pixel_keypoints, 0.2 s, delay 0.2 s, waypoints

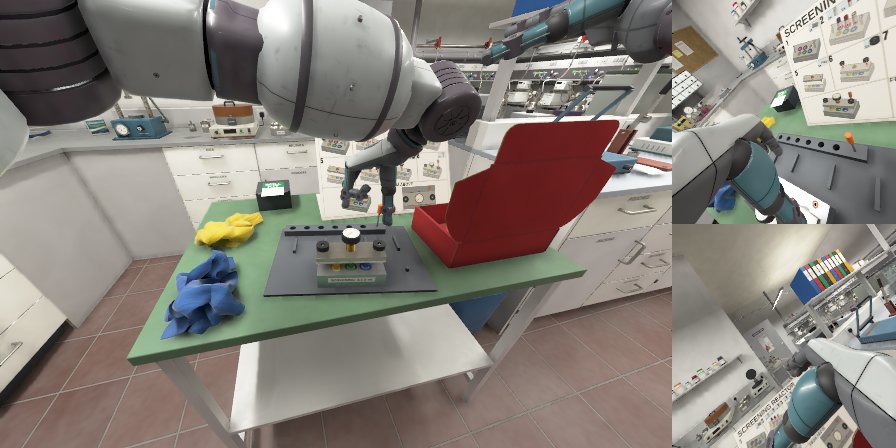R 266 -279 349, -70 -13 70, 62 -60 51, 119, tips 21 -14 152, 30 130 154, 6 130 155. L 65 -37 517, -6 86 51, 78 36 -52, 65, tips 22 2 155, 22 -111 154, 8 -54 93. Camera 404, 0 -84 -54

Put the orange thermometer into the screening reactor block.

R793168501658246500678220500 L550387661550463648530450628t500488498i500517500m500500501
